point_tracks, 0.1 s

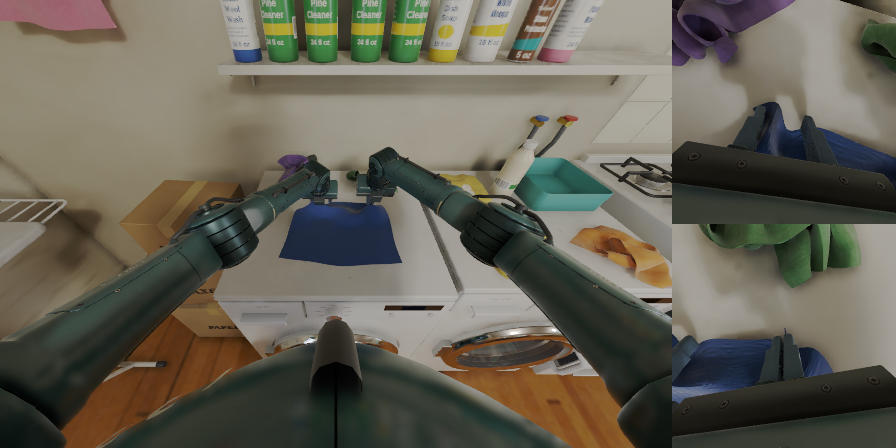R 115 -77 751, -2 36 93, 100 2 1, 2. L -50 -87 780, 1 19 98, 100 1 -1, 47. Base. Head 0 45. Camera 1356, 0 -71 -71
0: (376.3, 180.7, 0.639)
1: (366.1, 199.8, 0.750)
2: (372.8, 200.0, 0.751)
10: (317.7, 186.0, 0.662)
11: (330.3, 198.1, 0.780)
12: (311.1, 198.0, 0.781)
base: (0.000, 0.000, 0.000)
head: (0.000, 0.784)

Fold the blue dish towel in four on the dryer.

0: (376.3, 180.8, 0.639)
1: (366.6, 199.8, 0.751)
2: (372.6, 200.0, 0.751)
10: (317.6, 187.5, 0.666)
11: (329.6, 199.7, 0.783)
12: (311.4, 199.7, 0.783)
